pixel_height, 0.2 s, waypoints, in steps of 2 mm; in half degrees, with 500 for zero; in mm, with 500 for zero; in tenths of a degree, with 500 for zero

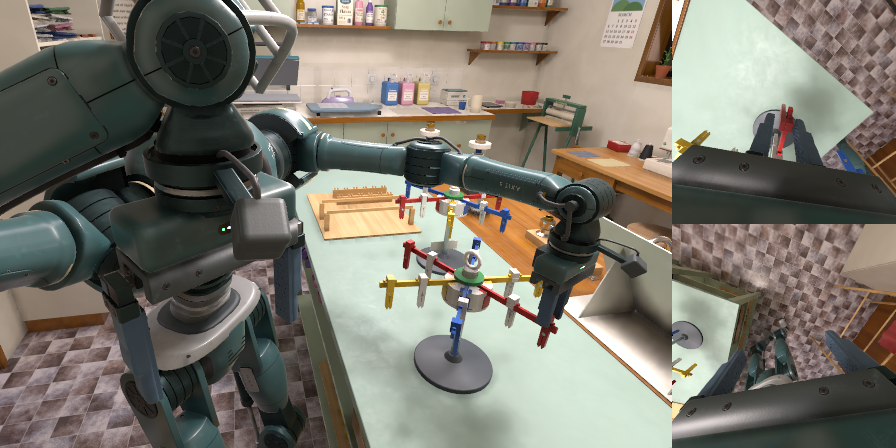R -80 221 247, -1 100 0, -70 0 -72, 110. L 374 431 557, 0 100 0, -82 0 -58, 27. Base. Camera 1511, 1 44 90, 100 -3 0

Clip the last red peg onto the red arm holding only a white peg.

R224338645 L552296558501502500500 B500500500
